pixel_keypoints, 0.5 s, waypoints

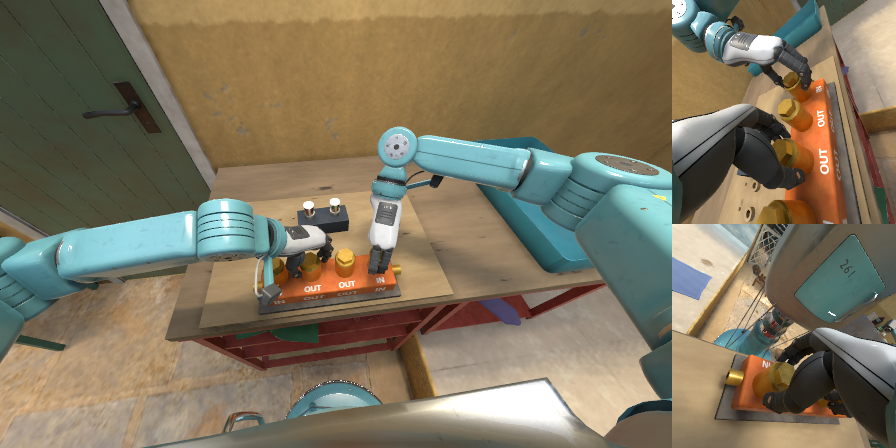R 95 69 491, -1 63 78, -29 74 -60, 48, tips 15 15 124, 24 78 125, 6 78 125. L -54 86 479, -2 62 79, -75 51 -42, 49, tips 15 -15 124, 23 -78 125, 7 -79 125. Base. Head -8 51. Camera 536, 0 -63 -78

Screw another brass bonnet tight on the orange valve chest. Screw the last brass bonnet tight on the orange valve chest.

R553494500538535485547558518t501521497i500488499m500488498 L469507501471571502476545498t502475495i499513498m500513497 B499500500 E500500
